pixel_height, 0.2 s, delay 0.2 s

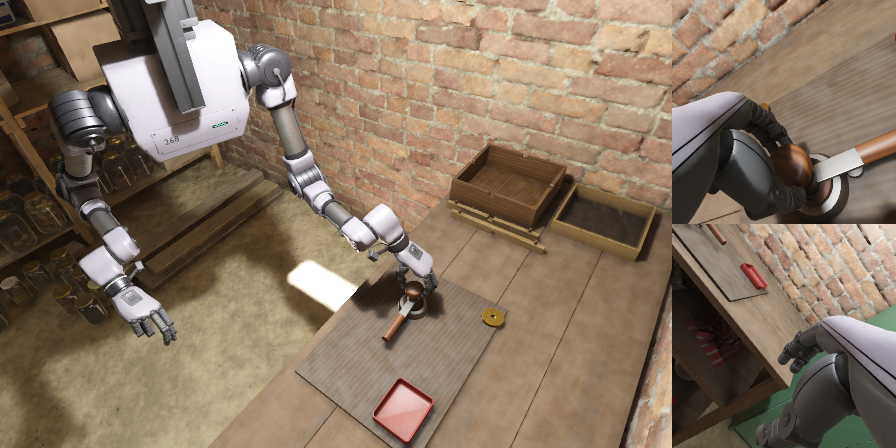R -507 842 569, 13 93 -33, 85 -28 -44, 68, tips 15 5 125, 24 89 126, 5 88 125, -11 40 66, -27 37 60. L 148 884 711, -1 100 0, -88 -1 47, 42, tips 15 -19 124, 23 -75 125, 5 -76 125, -12 -42 56, -28 -39 51. Base. Camera 982, -5 66 75, 100 8 0

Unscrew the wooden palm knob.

R158334141500500500499t500500500i500500500m500500500r500500499l500500501 L413287096501395500485t505469491i499518496m500516495r500499500l500499500 B500500500
